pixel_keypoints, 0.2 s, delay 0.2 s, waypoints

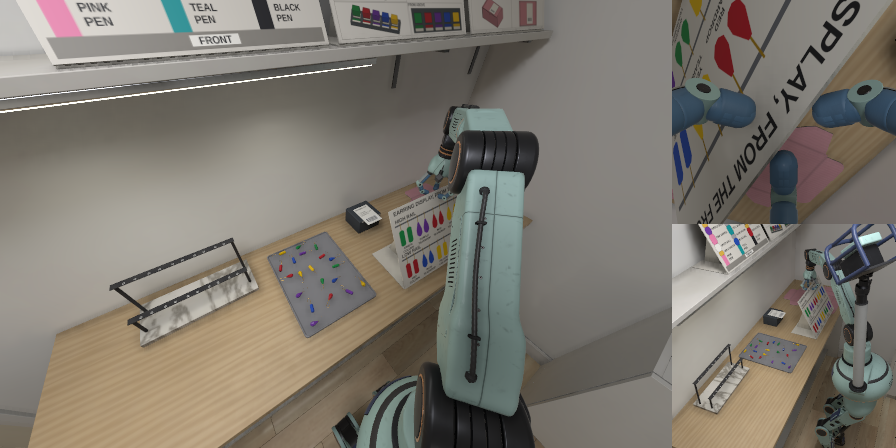R 350 -107 804, 0 72 69, -52 -59 62, 37, tips 0 -26 133, 23 13 133, -23 13 132. Base. Camera 739, 0 -72 -70

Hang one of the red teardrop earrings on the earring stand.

R609395474605450473590436482t500500500i500500500m500500500 B500500500
